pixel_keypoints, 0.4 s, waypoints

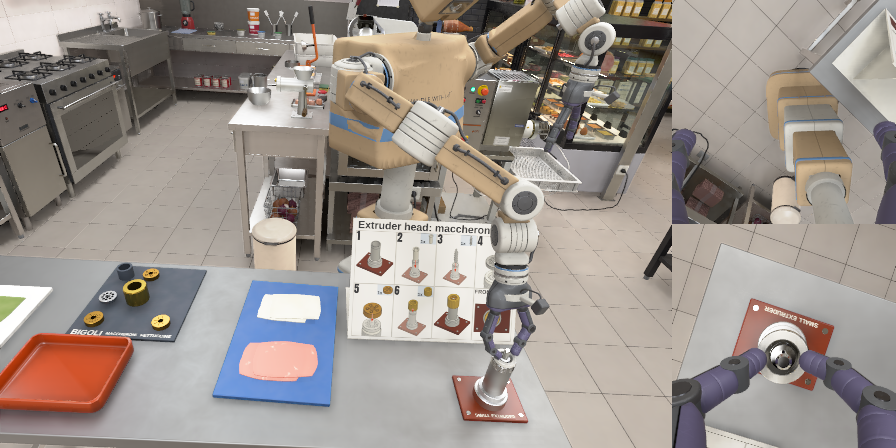R 335 249 796, 4 98 22, -96 9 -26, 23, tips 0 -21 145, 0 19 146. L 568 -212 1024, -6 85 53, -71 34 -61, 126, tips 0 75 146, 0 -74 147. Base. Camera 766, 6 -85 -53

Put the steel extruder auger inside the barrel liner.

R675584479676670476668673483t500516494i500477491 L739302500
